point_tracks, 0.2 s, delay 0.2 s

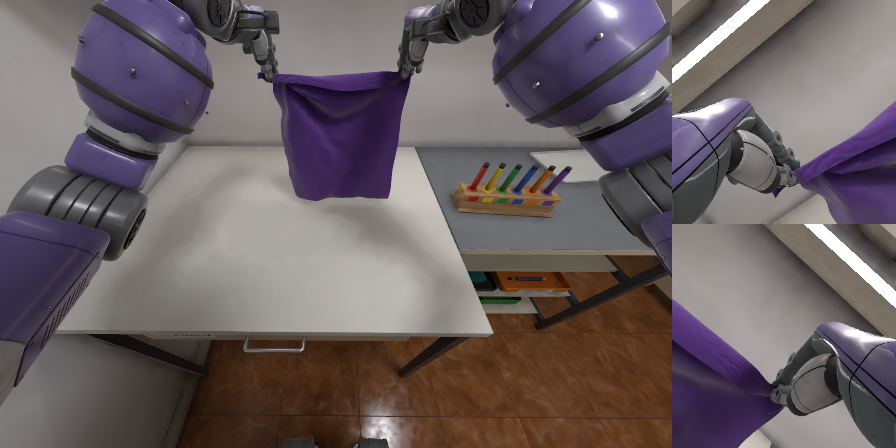R 145 -315 461, 0 24 97, -22 -95 24, 0, tips 18 45 123, 22 55 127, 4 47 125, -13 47 121. L -137 -317 461, 1 24 97, -7 97 -24, 0, tips 15 -39 125, 24 -51 126, 7 -51 125, -11 -43 56. Base. Head 0 49. Camera 1327, 0 -66 -75
0: (429.0, -0.8, 0.344)
1: (406.8, 73.7, 0.458)
2: (403.9, 66.0, 0.463)
3: (0.018, 0.045, 0.123)
4: (0.022, 0.055, 0.127)
5: (0.004, 0.047, 0.125)
6: (-0.013, 0.047, 0.121)
10: (244.9, -2.2, 0.344)
11: (267.5, 72.6, 0.459)
12: (268.9, 64.8, 0.463)
13: (0.015, -0.039, 0.125)
14: (0.024, -0.051, 0.126)
15: (0.007, -0.051, 0.125)
16: (-0.011, -0.043, 0.056)
base: (0.000, 0.000, 0.000)
head: (0.002, 0.850)

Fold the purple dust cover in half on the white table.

0: (422.0, -2.9, 0.372)
1: (402.5, 65.1, 0.488)
2: (400.3, 57.4, 0.492)
3: (0.022, 0.085, 0.096)
4: (0.019, 0.024, 0.110)
5: (0.006, 0.033, 0.116)
10: (252.5, -3.7, 0.372)
11: (272.4, 64.4, 0.489)
12: (272.6, 56.5, 0.492)
13: (0.023, -0.086, 0.095)
14: (0.016, -0.026, 0.113)
15: (0.003, -0.029, 0.111)
